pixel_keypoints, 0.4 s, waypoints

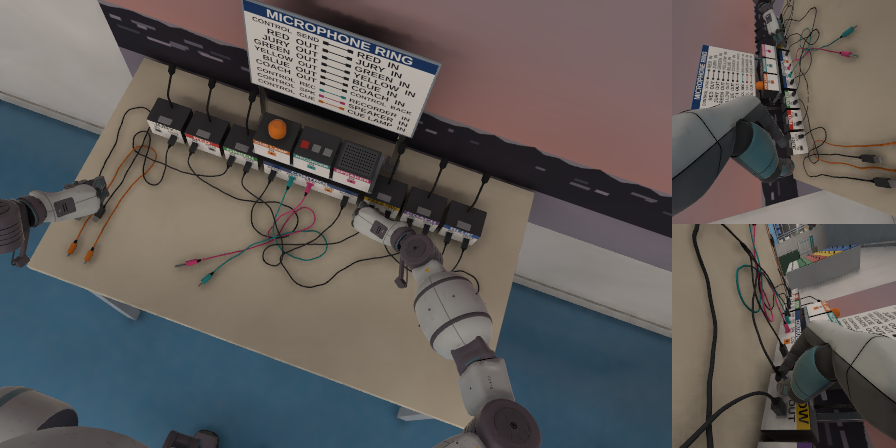R 90 -33 1543, 2 -36 93, -90 -40 -14, 1, tips 18 42 153, 25 71 154, 8 55 78. L -572 -88 1333, -18 -43 88, -98 15 -13, 12, tips 21 -35 153, 23 -81 154, 8 -54 93. Base. Camera 1477, 7 -34 -94

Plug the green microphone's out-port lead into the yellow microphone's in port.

R534504500534481500530479500t508533487i506469485m500500500 L241473500243443500260440501t500500500i500499500m500500500
